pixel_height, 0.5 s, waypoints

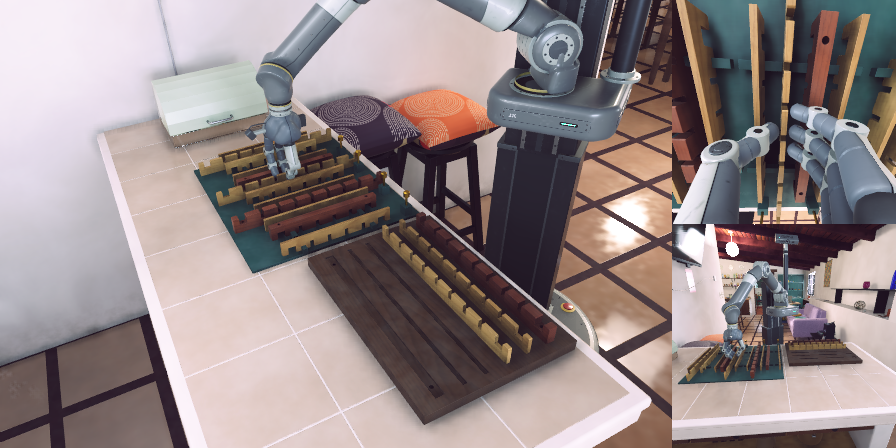R -179 738 1308, -2 100 4, -44 -4 90, 12, tips 0 -19 176, 30 17 178, 0 17 178, -30 17 178. Base. Camera 794, -4 58 81, 100 6 0

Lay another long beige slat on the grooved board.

R287169055500500500488t500506500i500494500m500495500r500495500 B500500500
